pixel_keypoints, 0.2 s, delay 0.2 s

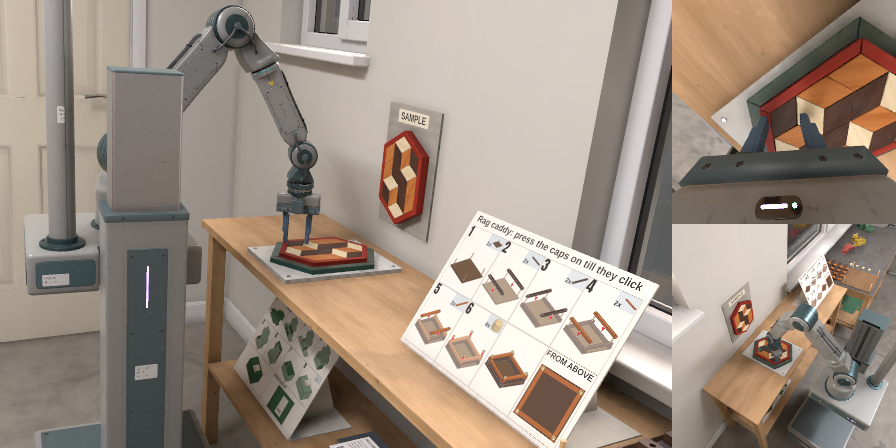R -105 36 1811, -9 96 27, 100 10 -1, 45. Base. Camera 585, 9 -96 -27

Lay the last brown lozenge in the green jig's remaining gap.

R466415487442479488484485487 B500500500
